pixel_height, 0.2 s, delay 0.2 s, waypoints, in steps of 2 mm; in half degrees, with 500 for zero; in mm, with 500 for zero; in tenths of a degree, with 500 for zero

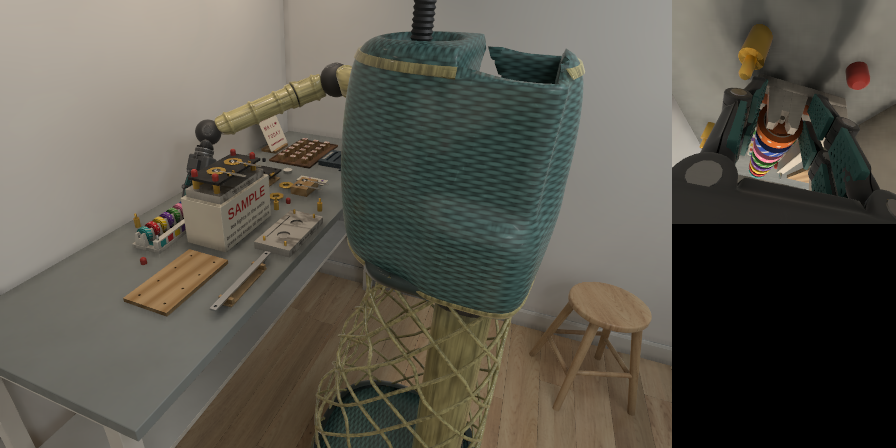R -470 679 1382, -18 85 -49, 94 0 -35, 43. Base. Camera 1575, 1 49 87, 100 -2 0

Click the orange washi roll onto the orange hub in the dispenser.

R194198448500499500510 B500500500
